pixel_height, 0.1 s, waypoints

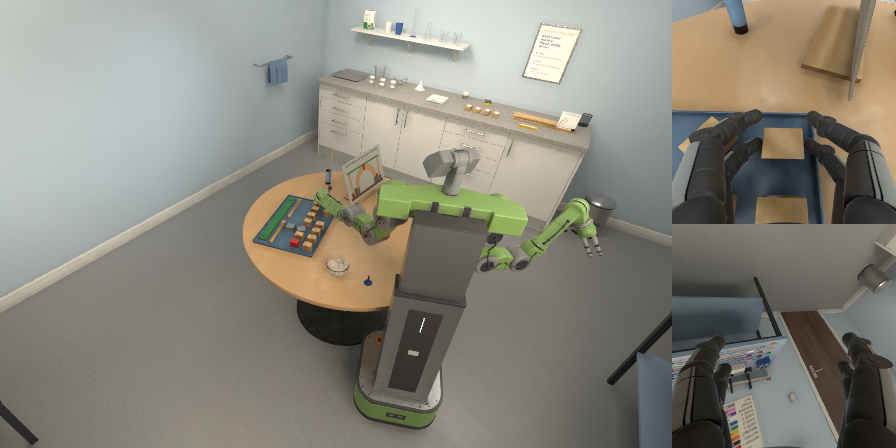R 1206 989 1256, 69 71 12, 19 -34 92, 126, tips 18 -74 147, 18 74 147, -18 74 147, -18 -74 147. L 43 1286 1875, 22 66 71, 95 0 -30, 48, tips 18 32 147, 18 -32 147, -18 -33 147, -18 33 146. Base. Camera 1332, 3 61 79, 100 -6 0

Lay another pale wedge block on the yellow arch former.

R591239343500499500500t500500500i500500500m500500500r500500500 L330203046500500500485t500490497i500514497m500514497r500487497 B500500500
